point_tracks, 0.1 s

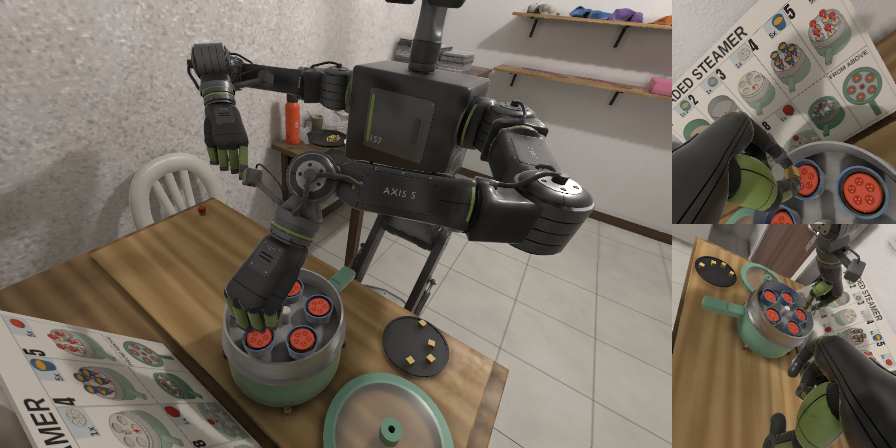R -202 -105 645, -7 81 59, 40 57 -72, 27, tips 16 18 107, 16 76 108, 6 43 74, -10 40 66, -21 39 59. L -114 139 448, -9 81 58, 56 -44 70, 2, tips 16 -34 125, 16 -58 126, 6 -44 69, -10 -41 61, -22 -40 56. Base. Camera 1378, 8 -80 -59
0: (232.4, 115.9, 0.575)
1: (237.5, 168.5, 0.662)
2: (241.3, 178.5, 0.628)
3: (0.016, 0.018, 0.107)
4: (0.016, 0.076, 0.108)
5: (0.006, 0.043, 0.074)
6: (-0.010, 0.040, 0.066)
7: (-0.021, 0.039, 0.059)
10: (251.3, 257.4, 0.378)
11: (262.6, 313.2, 0.456)
12: (251.5, 323.1, 0.441)
13: (0.016, -0.034, 0.125)
14: (0.016, -0.058, 0.126)
15: (0.006, -0.044, 0.069)
16: (-0.010, -0.041, 0.061)
17: (-0.022, -0.040, 0.056)
base: (0.000, 0.000, 0.000)

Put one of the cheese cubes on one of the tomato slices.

0: (232.0, 116.0, 0.575)
1: (237.2, 168.5, 0.663)
2: (241.0, 178.6, 0.628)
3: (0.017, 0.018, 0.107)
4: (0.016, 0.076, 0.107)
5: (0.006, 0.043, 0.073)
6: (-0.010, 0.040, 0.065)
7: (-0.021, 0.040, 0.060)
10: (251.0, 259.9, 0.380)
11: (262.0, 315.4, 0.457)
12: (251.9, 324.4, 0.444)
13: (0.017, -0.038, 0.124)
14: (0.017, -0.055, 0.125)
15: (0.006, -0.043, 0.069)
17: (-0.021, -0.039, 0.057)
